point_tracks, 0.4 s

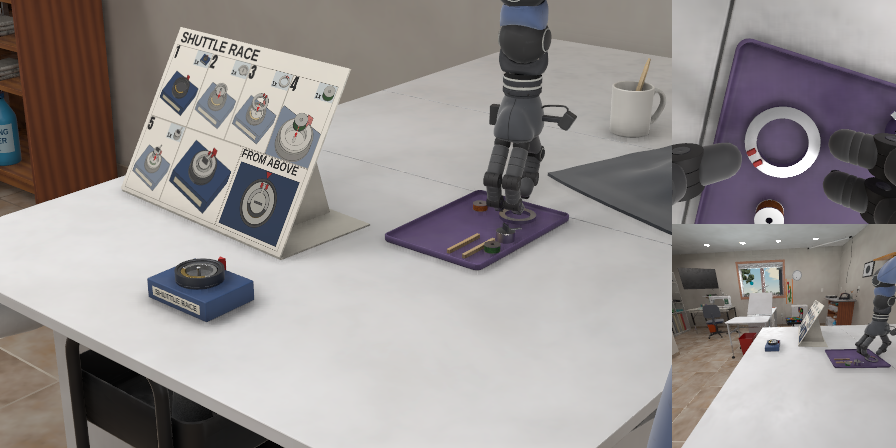R 290 -38 1797, 2 93 38, -47 34 -81, 55, tips 0 -39 164, 15 38 165, -15 38 165. Base. Camera 685, -1 -92 -38
0: (519.3, 127.4, 1.752)
1: (523.7, 191.7, 1.828)
2: (507.8, 206.7, 1.767)
3: (0.000, -0.039, 0.164)
4: (0.015, 0.038, 0.165)
5: (-0.015, 0.038, 0.165)
base: (0.000, 0.000, 0.000)

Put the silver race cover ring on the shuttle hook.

0: (520.3, 140.8, 1.761)
1: (523.8, 204.9, 1.834)
2: (509.4, 218.9, 1.778)
3: (0.000, -0.036, 0.160)
4: (0.015, 0.033, 0.160)
5: (-0.015, 0.033, 0.160)
